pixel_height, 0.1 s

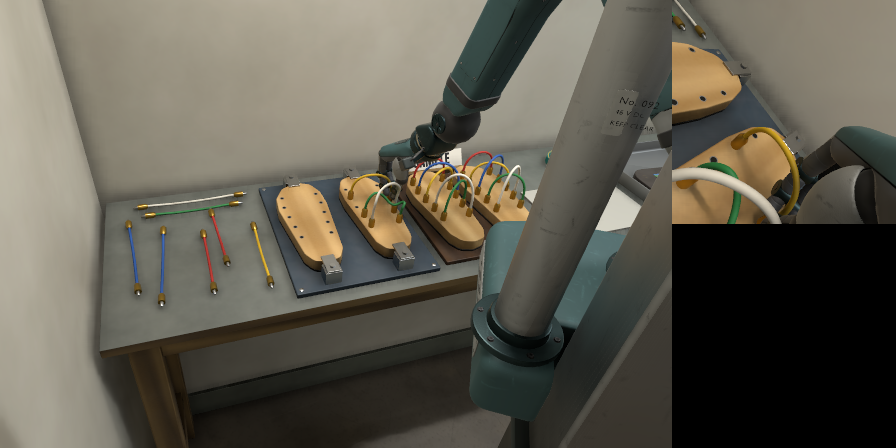R 144 556 830, 2 100 2, -53 -1 85, 0, tips 16 42 124, 22 55 125, 5 49 121. Base. Camera 612, 4 61 79, 100 -6 0

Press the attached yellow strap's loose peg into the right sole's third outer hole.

R392196044499500499500t499500499i499497499m500501501 B500500500
